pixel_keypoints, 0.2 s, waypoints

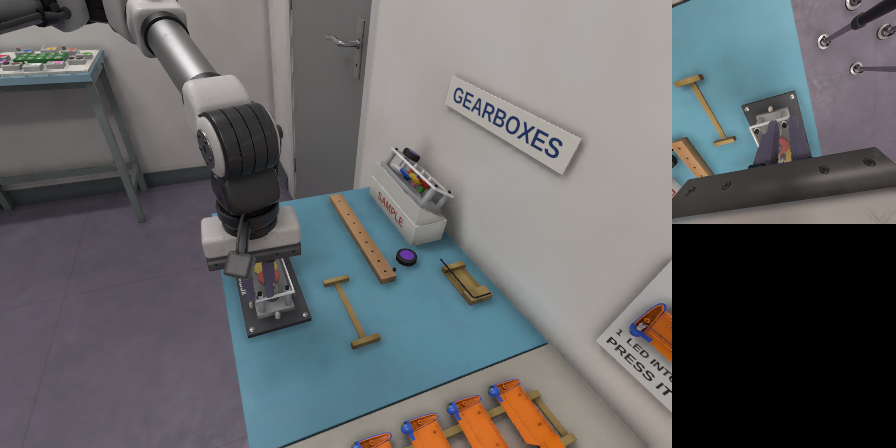R -107 91 481, -5 78 63, -95 16 -27, 15. Base. Camera 444, 5 -78 -63

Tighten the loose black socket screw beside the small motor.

R414496500432585512413606488
